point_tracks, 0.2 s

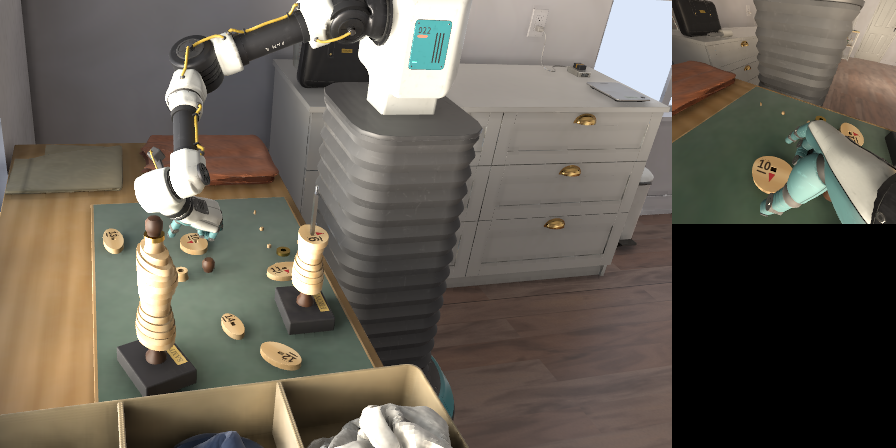R -303 12 1510, -30 52 80, 90 -12 42, 62, tips 15 -6 125, 15 99 125, 6 43 74, -10 40 66, -21 39 60. Base. Camera 822, 11 -87 -47
0: (203.9, 198.5, 1.413)
1: (176.6, 231.1, 1.492)
2: (213.9, 226.3, 1.527)
3: (0.015, -0.006, 0.125)
4: (0.015, 0.099, 0.125)
5: (0.006, 0.043, 0.074)
6: (-0.010, 0.040, 0.066)
7: (-0.021, 0.039, 0.060)
base: (0.000, 0.000, 0.000)

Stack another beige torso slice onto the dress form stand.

0: (203.6, 199.3, 1.416)
1: (176.6, 231.8, 1.495)
2: (213.4, 227.1, 1.529)
3: (0.015, -0.004, 0.125)
4: (0.015, 0.096, 0.125)
7: (-0.021, 0.040, 0.059)
